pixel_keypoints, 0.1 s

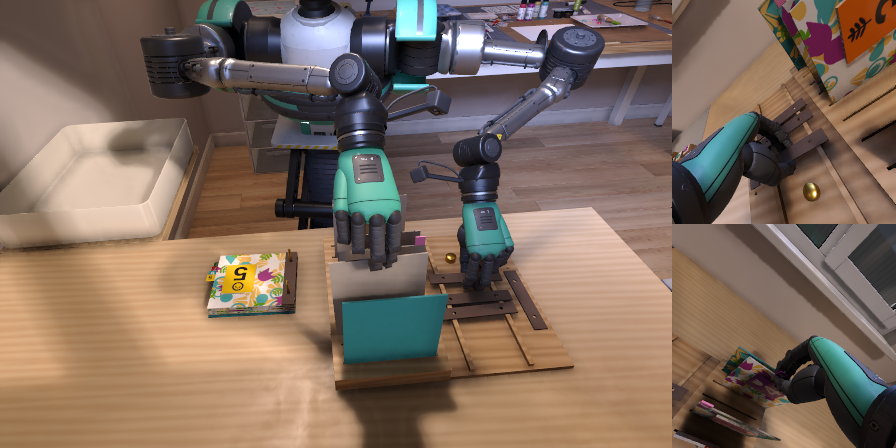R 56 42 522, 4 84 53, 7 53 -84, 0, tips 15 40 124, 24 52 125, 6 52 125, -10 40 63, -21 40 57. L 239 93 731, 4 77 64, -8 -63 77, 17, tips 15 -30 124, 24 -62 125, 6 -63 125, -10 -40 61, -21 -40 55. Base. Camera 570, -3 -77 -64

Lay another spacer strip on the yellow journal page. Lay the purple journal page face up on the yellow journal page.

R500403465503529471504543470t502516494i498493497m500493497r500500497l500500498 L642499500628569493632583508t501487497i499508497m500506498r500500498l500500498 B500500500
